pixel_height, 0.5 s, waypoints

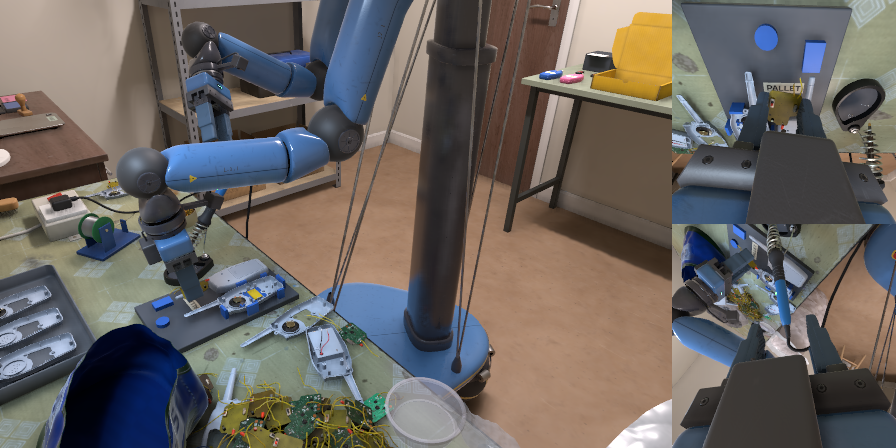R -236 321 920, 21 74 -64, 31 57 76, 50. L -253 497 676, 12 99 12, -49 -4 87, 35. Base. Camera 552, 0 49 87, 100 0 0

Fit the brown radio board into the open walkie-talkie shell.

R217139231 L251279049487483513497 B500500500
